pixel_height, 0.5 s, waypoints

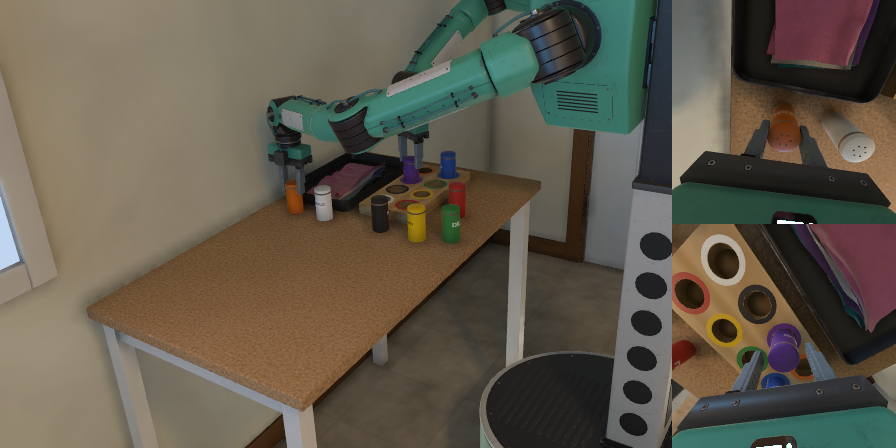R 154 692 1830, 0 100 0, -48 0 88, 61. L -167 709 1733, -1 100 -1, 81 0 -58, 42. Base. Camera 779, -3 43 90, 100 8 0

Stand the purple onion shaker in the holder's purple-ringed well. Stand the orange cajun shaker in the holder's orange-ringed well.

R410145129 L292187070500500500495 B500500500
